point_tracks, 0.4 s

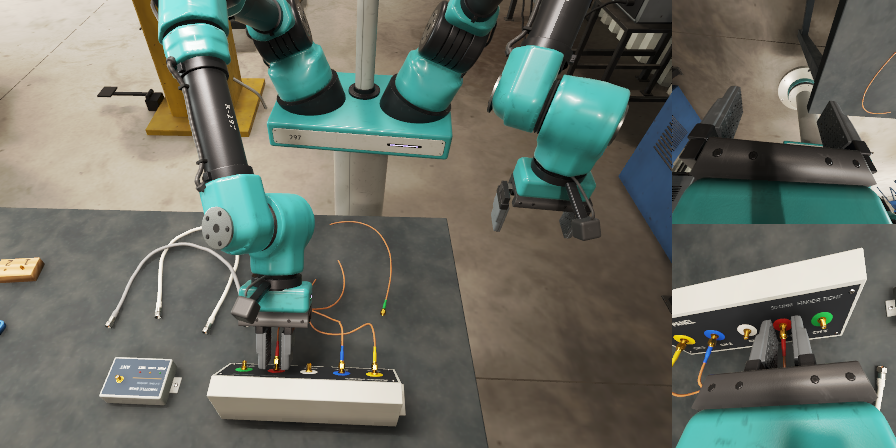R -85 187 594, -2 100 8, -100 -2 4, 20. L 305 -5 654, 1 67 74, -99 -10 10, 94. Camera 633, -1 -67 -74
0: (275.9, 271.1, 0.585)
1: (289.2, 355.7, 0.593)
2: (260.8, 354.7, 0.595)
10: (560.9, 159.4, 0.565)
11: (493.4, 216.6, 0.660)
12: (569.6, 223.7, 0.648)

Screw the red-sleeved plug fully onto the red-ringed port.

0: (278.6, 270.4, 0.606)
1: (289.6, 355.8, 0.598)
2: (261.4, 354.7, 0.599)
10: (561.0, 159.4, 0.565)
11: (493.4, 216.6, 0.660)
12: (569.7, 223.7, 0.648)
